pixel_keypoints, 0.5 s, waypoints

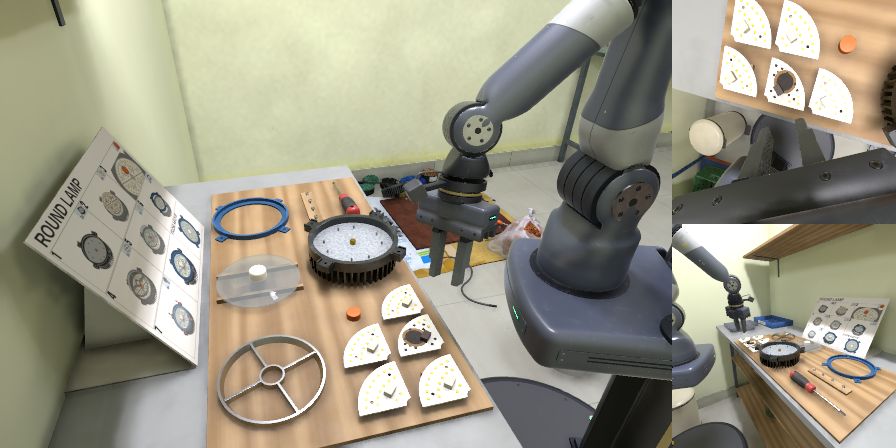R 173 76 684, -7 95 32, -68 -28 67, 30. Camera 545, -2 -85 -52

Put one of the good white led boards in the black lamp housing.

R626592295633706356597684346
